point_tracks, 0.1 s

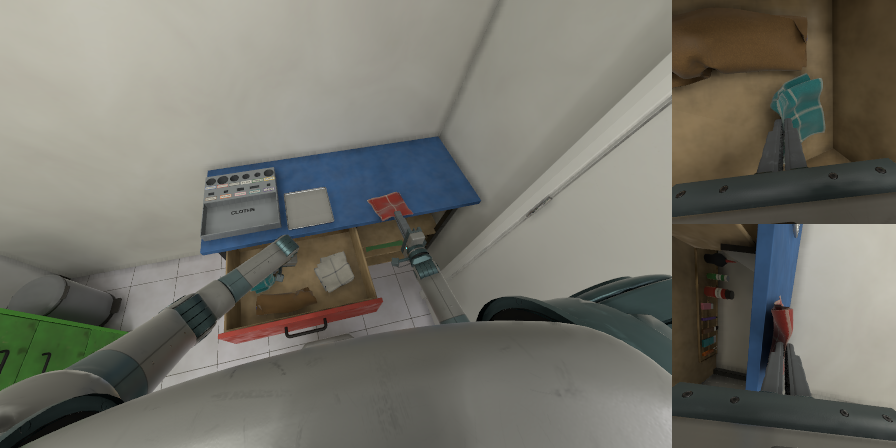R 246 -35 947, -21 -75 63, -3 -64 -77, 4. L -267 195 997, -39 45 80, -91 -3 -42, 4. Base. Head -12 58. Camera 1607, 0 -53 -85
0: (408.8, 238.0, 0.872)
1: (396.2, 216.2, 0.956)
2: (397.2, 212.2, 0.938)
10: (276.7, 260.3, 0.901)
11: (268.3, 269.7, 0.992)
12: (274.1, 269.4, 1.002)
base: (0.000, 0.000, 0.000)
head: (-0.210, 1.014)

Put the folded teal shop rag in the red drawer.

0: (408.8, 238.0, 0.872)
1: (396.2, 216.0, 0.956)
2: (397.2, 212.4, 0.939)
10: (277.1, 261.0, 0.907)
11: (271.7, 270.3, 1.004)
12: (277.1, 269.9, 1.012)
